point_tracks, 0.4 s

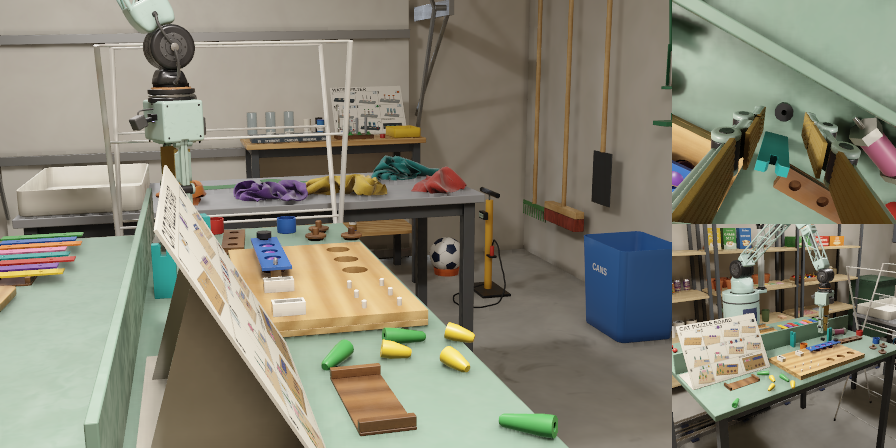R -310 -4 1578, 2 98 20, -52 -16 84, 50. Base. Camera 396, -2 -98 -20
0: (174.8, 160.9, 1.554)
1: (184.9, 224.0, 1.549)
2: (172.4, 218.4, 1.607)
base: (0.000, 0.000, 0.000)

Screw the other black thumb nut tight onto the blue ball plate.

0: (174.7, 162.9, 1.555)
1: (184.8, 225.9, 1.550)
2: (172.5, 220.2, 1.609)
